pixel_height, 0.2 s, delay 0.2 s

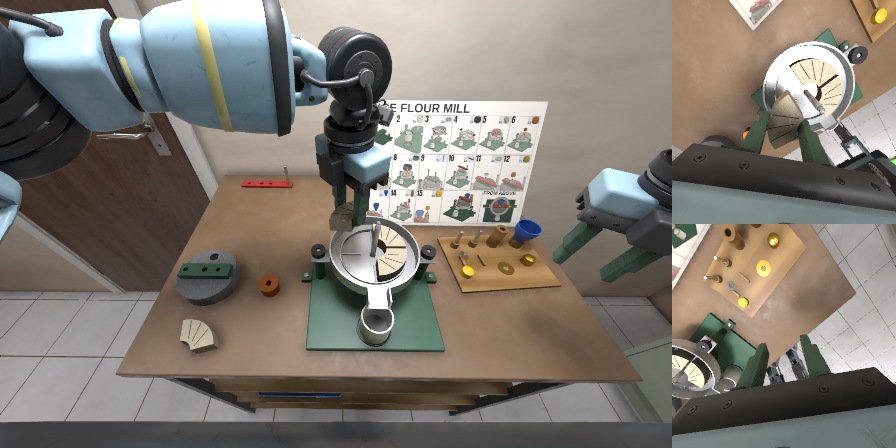R 341 275 185, 1 100 0, 85 0 -53, 44. L 23 285 298, 3 100 -4, 60 -5 -79, 40. Base. Head 0 47. Camera 476, 0 73 68, 100 0 0

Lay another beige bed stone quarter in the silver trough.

R585261201500500500500 L357205187500486500494 B500500500 E500499
